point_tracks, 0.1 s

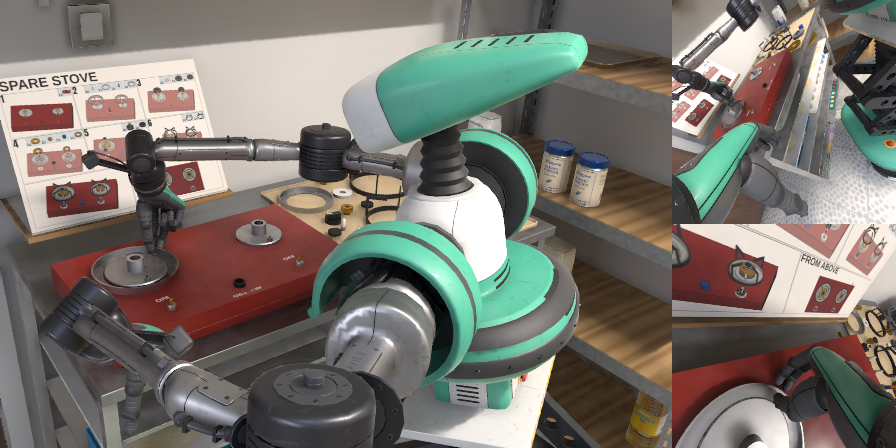R -358 41 1337, -8 97 22, 14 -20 97, 9, tips 14 35 124, 23 60 125, 6 58 125, -10 42 57, -22 41 52. L -245 226 894, -6 89 45, -20 43 -88, 90, tips 15 6 125, 21 -99 126, 4 -99 125, -12 -100 122, -28 -99 104. Base. Camera 729, 5 -89 -44
0: (153.4, 183.3, 1.311)
1: (148.9, 245.5, 1.323)
2: (154.6, 242.1, 1.351)
3: (0.014, 0.035, 0.124)
4: (0.023, 0.060, 0.125)
5: (0.006, 0.058, 0.125)
6: (-0.010, 0.042, 0.057)
7: (-0.022, 0.041, 0.052)
10: (141.7, 320.3, 0.840)
11: (128.2, 425.3, 0.846)
12: (165.3, 370.1, 0.942)
13: (0.015, 0.006, 0.125)
14: (0.021, -0.099, 0.126)
15: (0.004, -0.099, 0.125)
16: (-0.012, -0.100, 0.122)
17: (-0.028, -0.099, 0.104)
base: (0.000, 0.000, 0.000)

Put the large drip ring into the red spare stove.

0: (159.0, 171.5, 1.309)
1: (153.7, 234.1, 1.319)
2: (160.4, 230.6, 1.350)
3: (0.014, 0.034, 0.124)
4: (0.024, 0.062, 0.126)
5: (0.006, 0.059, 0.125)
6: (-0.010, 0.040, 0.063)
7: (-0.021, 0.039, 0.058)
10: (141.9, 320.1, 0.840)
11: (128.4, 425.0, 0.846)
12: (165.4, 369.9, 0.942)
14: (0.021, -0.100, 0.126)
17: (-0.028, -0.100, 0.105)
